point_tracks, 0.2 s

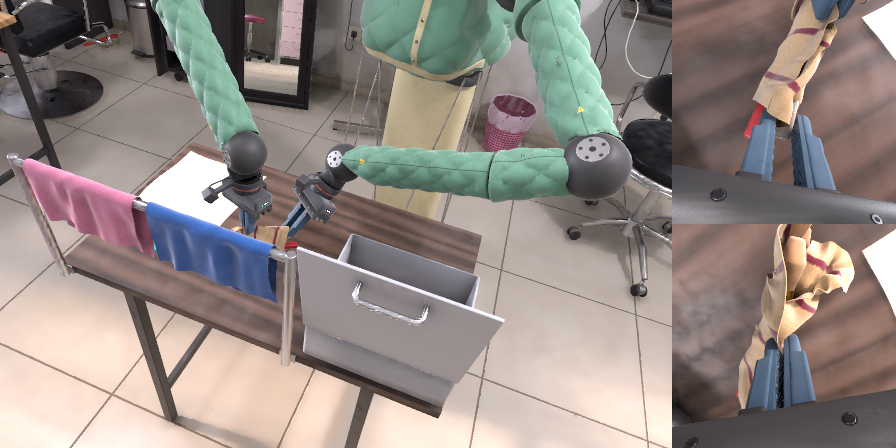R -202 7 1117, -10 72 69, -76 -50 42, 3. L -111 11 1167, -62 72 30, -46 -65 60, 15. Camera 1653, 10 -72 -69
0: (245.4, 185.6, 1.034)
1: (250.4, 228.4, 1.112)
2: (243.6, 223.3, 1.122)
10: (319.5, 190.6, 1.131)
11: (285.9, 222.9, 1.178)
12: (291.7, 232.5, 1.156)

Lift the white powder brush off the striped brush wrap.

0: (245.4, 185.5, 1.034)
1: (250.5, 228.4, 1.112)
2: (243.4, 223.1, 1.122)
10: (319.5, 190.5, 1.131)
11: (286.4, 223.7, 1.176)
12: (291.3, 231.8, 1.158)
